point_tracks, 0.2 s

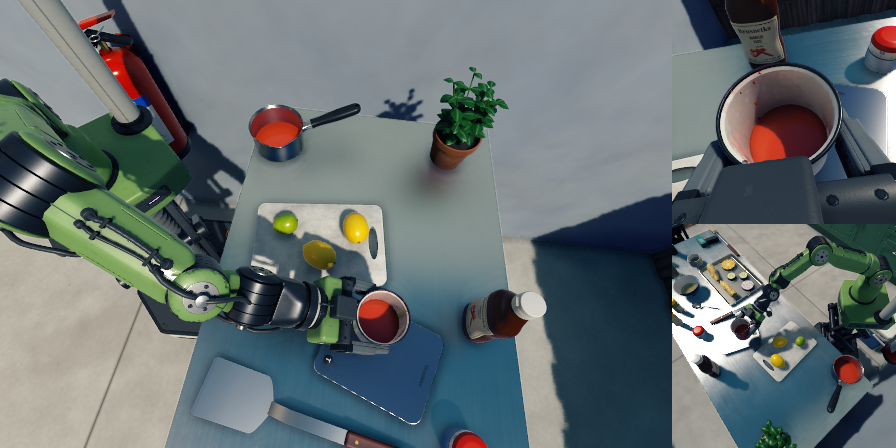R 72 164 518, 83 30 47, -7 90 -44, 83. Camera 659, 3 -43 -90
0: (316.7, 307.1, 0.462)
1: (377.6, 288.9, 0.540)
2: (376.8, 351.6, 0.495)

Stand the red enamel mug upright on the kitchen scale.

0: (330.7, 333.7, 0.467)
1: (389.5, 315.6, 0.542)
2: (389.3, 372.8, 0.502)
